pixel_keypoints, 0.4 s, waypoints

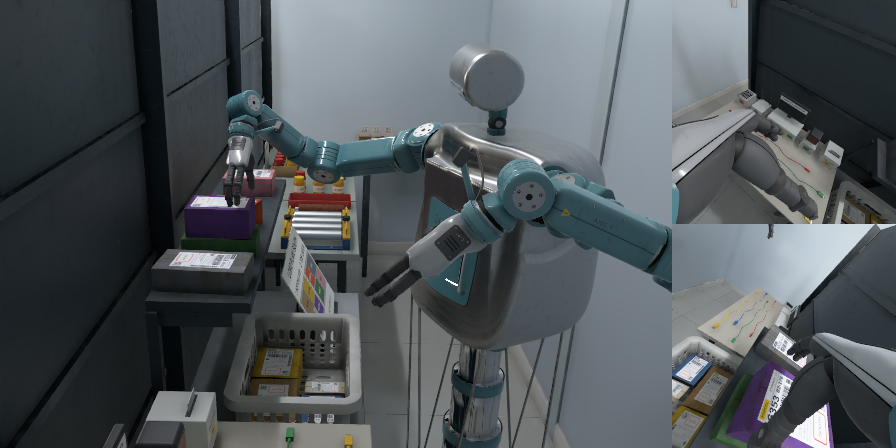R -222 -71 1548, 2 94 33, -17 33 -93, 96, tips 15 -21 118, 21 114 119, 4 115 121. L 91 68 956, -43 35 83, 62 -55 55, 96, tips 15 12 123, 21 -106 124, 4 -106 125. Base. Camera 1751, 2 -94 -35

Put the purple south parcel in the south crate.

R383377502389440504380460503t500500499i500500500m500500500 L606527500582533500537602500 B500500500
